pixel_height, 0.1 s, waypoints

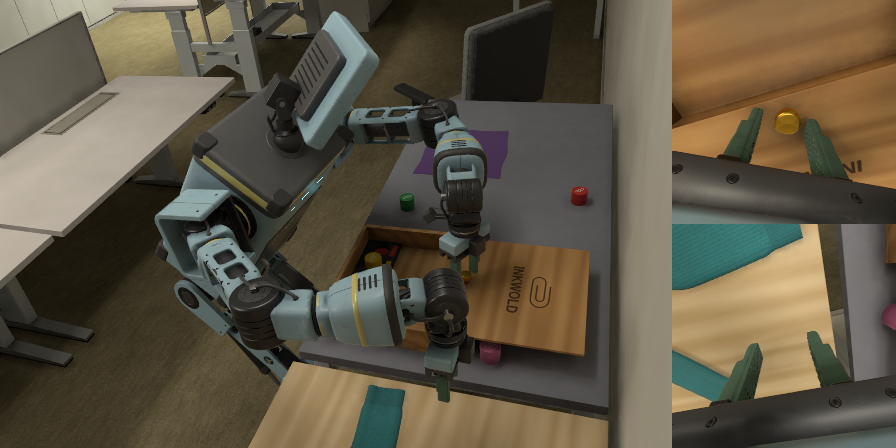R 85 897 746, 0 100 1, 37 -1 93, 49. L 170 925 1071, 0 100 0, 77 -1 64, 45. Base. Camera 1017, -8 57 82, 99 13 0

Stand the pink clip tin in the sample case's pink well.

R447382121499500500499 L465274086500500499500 B500500500
